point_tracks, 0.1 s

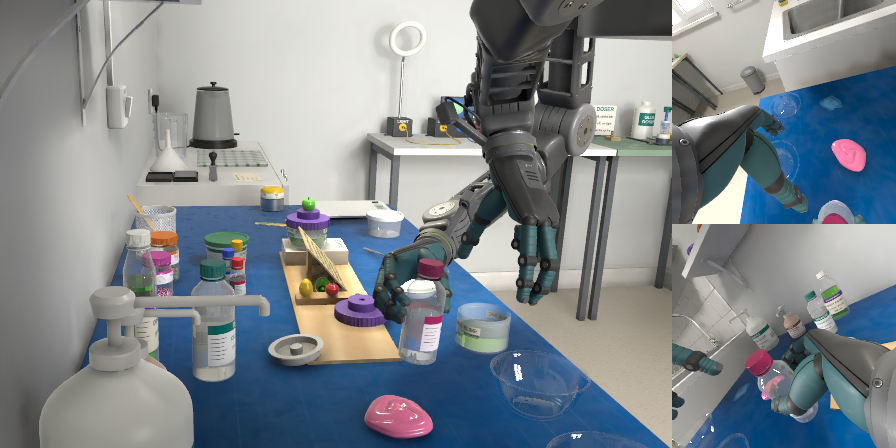R 115 105 928, 17 58 -79, -97 -3 -23, 43, tips 11 16 124, 23 74 126, 4 75 126, -12 73 122. L 193 57 837, -28 92 28, -49 -39 78, 96, tips 15 11 123, 23 -105 124, 7 -105 125, -10 -40 66. Base. Camera 433, 3 -97 -25
0: (399.4, 246.8, 1.024)
1: (443.0, 301.5, 0.935)
2: (398.4, 301.3, 0.921)
3: (0.011, 0.016, 0.124)
4: (0.023, 0.074, 0.126)
5: (0.004, 0.075, 0.126)
6: (-0.012, 0.073, 0.122)
10: (530.1, 177.1, 0.804)
11: (463.8, 249.6, 0.883)
12: (527.9, 292.1, 0.792)
13: (0.015, 0.011, 0.123)
14: (0.023, -0.105, 0.124)
15: (0.007, -0.105, 0.125)
16: (-0.010, -0.040, 0.066)
base: (0.000, 0.000, 0.000)

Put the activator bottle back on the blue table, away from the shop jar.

0: (377.2, 234.6, 1.035)
1: (404.8, 288.4, 0.941)
2: (369.5, 286.6, 0.935)
3: (0.017, 0.055, 0.113)
4: (0.021, 0.053, 0.120)
5: (0.004, 0.062, 0.122)
6: (-0.012, 0.066, 0.121)
10: (570.4, 195.1, 0.782)
11: (494.2, 259.0, 0.869)
12: (545.8, 310.4, 0.771)
13: (0.016, 0.012, 0.123)
14: (0.023, -0.106, 0.124)
